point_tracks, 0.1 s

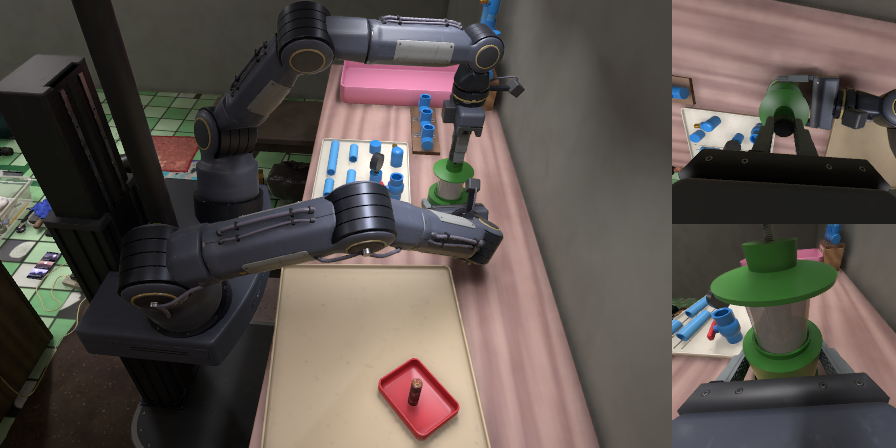R 255 -48 1108, -7 -36 93, 100 -5 5, 89. L 256 -151 1009, -1 73 68, -3 68 -73, 27. Base. Camera 1587, 0 -73 -68
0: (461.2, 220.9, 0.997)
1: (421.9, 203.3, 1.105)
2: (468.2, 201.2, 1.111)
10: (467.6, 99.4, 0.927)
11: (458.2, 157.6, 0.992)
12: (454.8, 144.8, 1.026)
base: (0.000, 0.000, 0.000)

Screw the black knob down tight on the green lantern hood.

0: (460.8, 222.1, 0.999)
1: (423.6, 204.5, 1.108)
2: (465.6, 202.7, 1.113)
10: (466.3, 103.0, 0.932)
11: (457.0, 159.4, 1.000)
12: (454.3, 149.2, 1.028)
